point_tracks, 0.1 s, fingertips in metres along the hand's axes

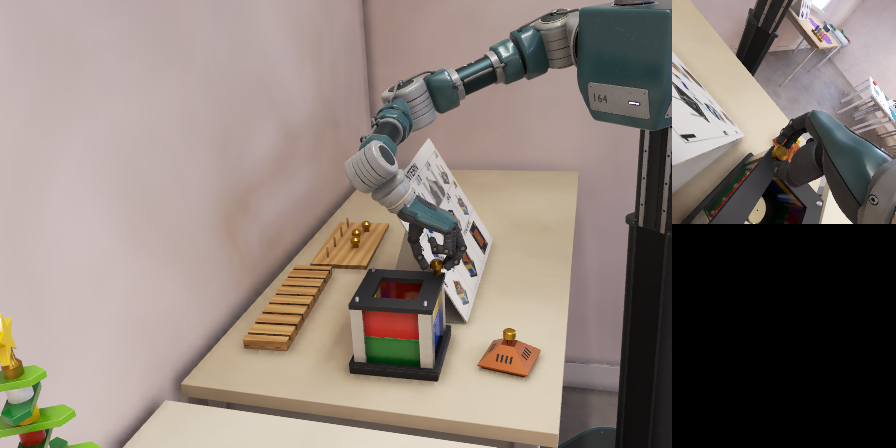R 183 70 1295, 9 93 35, 100 -8 -4, 27, tips 15 26 124, 24 68 125, 6 68 125, -10 40 66, -21 39 60. Base. Camera 714, -9 -93 -36
0: (432.0, 199.2, 1.253)
1: (422.2, 262.1, 1.296)
2: (447.7, 260.0, 1.294)
3 thumb: (0.015, 0.026, 0.124)
4 index: (0.024, 0.068, 0.125)
5 middle: (0.006, 0.068, 0.125)
6 ring: (-0.010, 0.040, 0.066)
7 little: (-0.021, 0.039, 0.060)
base: (0.000, 0.000, 0.000)

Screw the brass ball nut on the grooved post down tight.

0: (432.6, 199.3, 1.253)
1: (425.9, 264.0, 1.287)
2: (444.2, 258.4, 1.303)
3 thumb: (0.015, 0.029, 0.124)
4 index: (0.024, 0.063, 0.125)
5 middle: (0.006, 0.063, 0.125)
6 ring: (-0.010, 0.041, 0.066)
7 little: (-0.021, 0.039, 0.059)
